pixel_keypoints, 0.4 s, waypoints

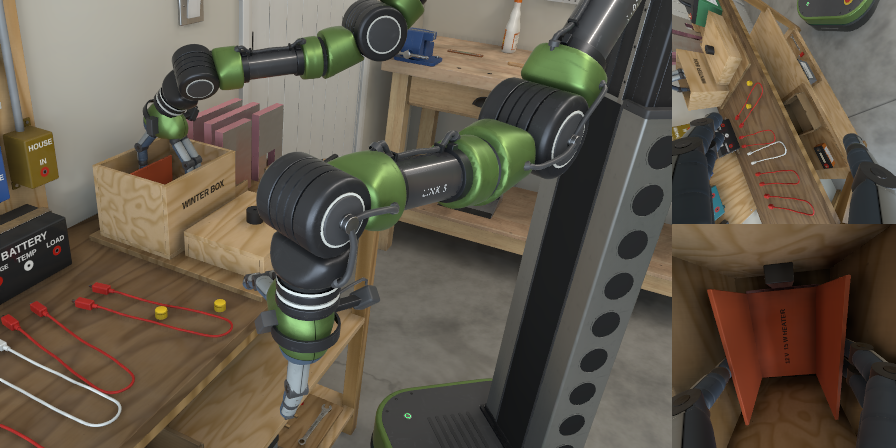R -334 -94 1237, -10 87 48, 90 29 -34, 105, tips 0 -60 146, 12 62 146, -12 62 147. L -70 133 703, -31 38 87, 25 92 -31, 126, tips 0 75 145, 12 -74 147, -12 -74 147. Base. Camera 642, 7 -88 -47

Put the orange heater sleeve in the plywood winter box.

R331339498311415497355437500t500509501i500492501m500493501 L465633499 B500500500
